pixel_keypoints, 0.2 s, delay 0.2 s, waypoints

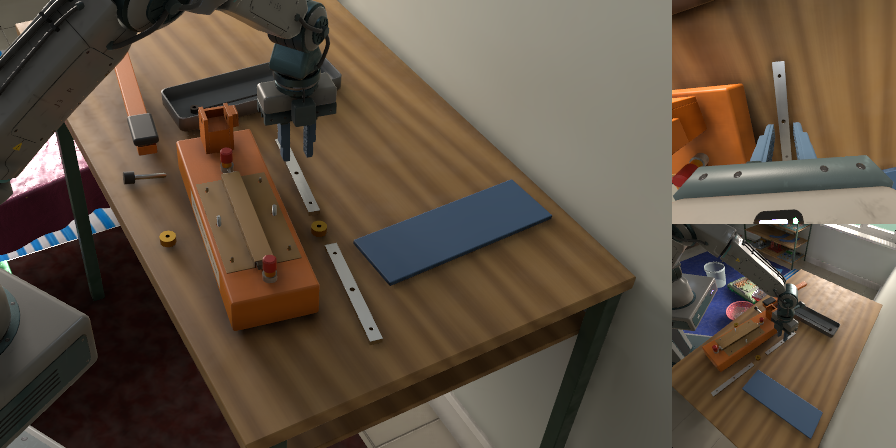R -61 -116 1389, -3 74 68, 95 -20 26, 26. Base. Camera 909, 4 -74 -68

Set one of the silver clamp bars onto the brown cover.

R461296501446395502474388502 B500500500
